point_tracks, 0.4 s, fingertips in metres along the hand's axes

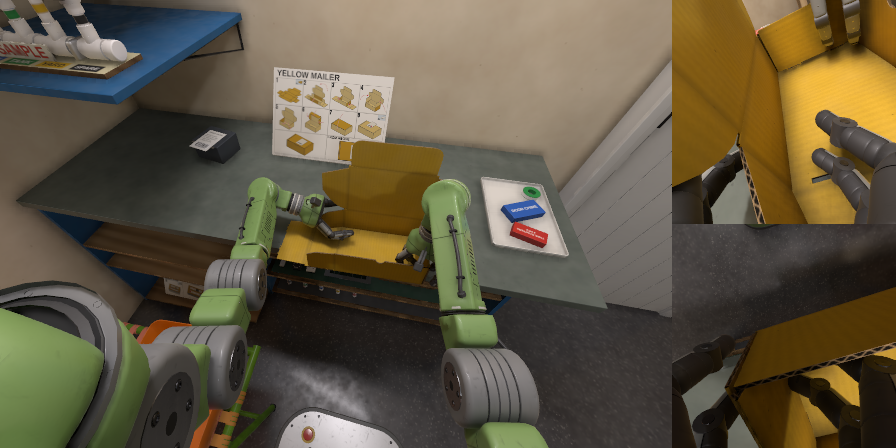R 211 117 727, 0 64 77, -89 -35 29, 55, tips 18 -47 146, 18 24 147, -18 10 144, -18 -22 149. L 42 -4 811, 93 31 19, -26 94 -24, 50, tips 18 33 147, 18 -33 147, -18 -33 147, -18 33 147. Base. Head 14 50. Camera 1461, 0 -64 -77
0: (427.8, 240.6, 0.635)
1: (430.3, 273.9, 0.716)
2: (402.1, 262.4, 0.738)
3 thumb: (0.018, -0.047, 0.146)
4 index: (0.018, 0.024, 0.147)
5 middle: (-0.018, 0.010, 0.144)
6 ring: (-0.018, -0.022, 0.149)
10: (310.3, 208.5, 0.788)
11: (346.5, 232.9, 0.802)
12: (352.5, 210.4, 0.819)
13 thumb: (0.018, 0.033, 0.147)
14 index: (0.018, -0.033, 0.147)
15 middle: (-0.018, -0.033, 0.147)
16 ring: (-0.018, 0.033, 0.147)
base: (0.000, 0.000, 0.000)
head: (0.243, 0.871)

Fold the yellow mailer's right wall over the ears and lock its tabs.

0: (428.2, 238.8, 0.640)
1: (431.3, 270.2, 0.724)
2: (402.2, 262.4, 0.739)
5 middle: (-0.018, 0.002, 0.140)
6 ring: (-0.018, -0.009, 0.146)
10: (310.8, 211.0, 0.792)
11: (347.5, 232.8, 0.808)
12: (352.1, 215.1, 0.821)
14 index: (0.018, -0.028, 0.146)
15 middle: (-0.018, -0.032, 0.147)
16 ring: (-0.018, 0.040, 0.147)
head: (0.241, 0.870)
